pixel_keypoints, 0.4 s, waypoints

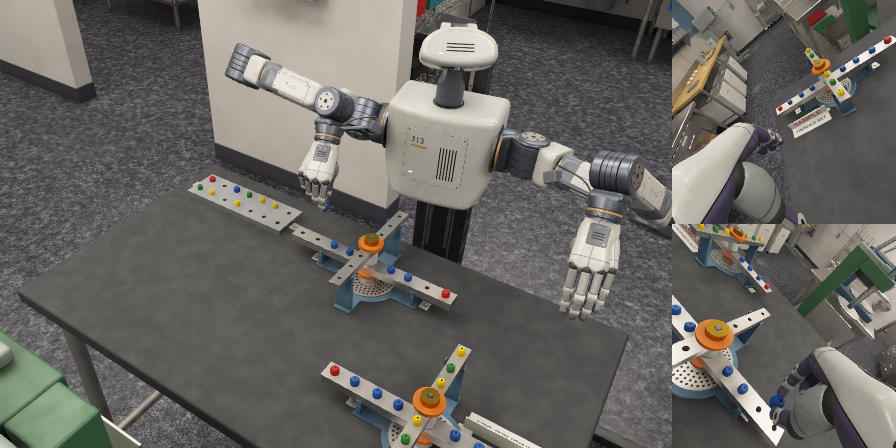R -26 -49 1389, -3 80 60, -30 57 -77, 5, tips 14 33 125, 15 61 126, 7 45 64, -10 42 57, -22 41 52. L 429 118 1099, -2 79 61, 41 -55 72, 96, tips 15 12 123, 21 -106 124, 4 -106 125, -13 -107 122, -28 -104 102. Base. Camera 971, 2 -79 -61

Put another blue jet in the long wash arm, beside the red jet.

R550435438548501439544507443t501508498i501491497m500500500r500500500l501499501 L750519500737566500728626500 B500500500
